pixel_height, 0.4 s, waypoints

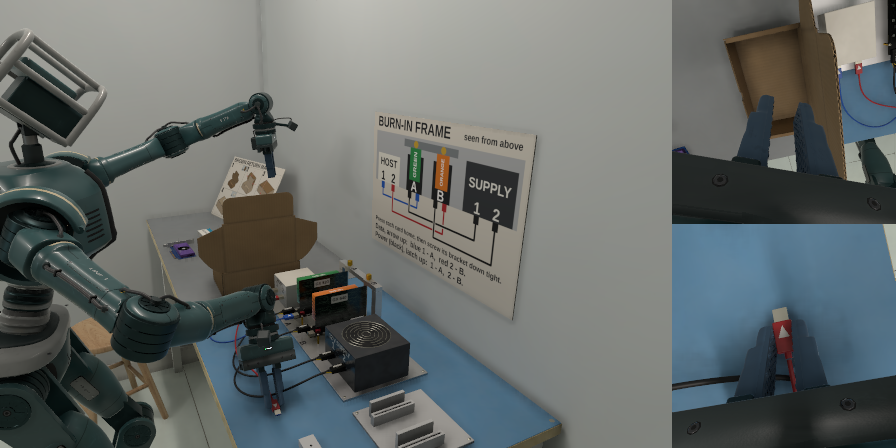R -126 648 820, 19 88 -43, -91 -1 -42, 15. L -197 302 1437, 11 99 -1, 0 -1 -100, 19. Base. Camera 669, 0 31 95, 100 0 0

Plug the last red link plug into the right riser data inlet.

R272372077500500500485 L271172367499499500500 B500500500
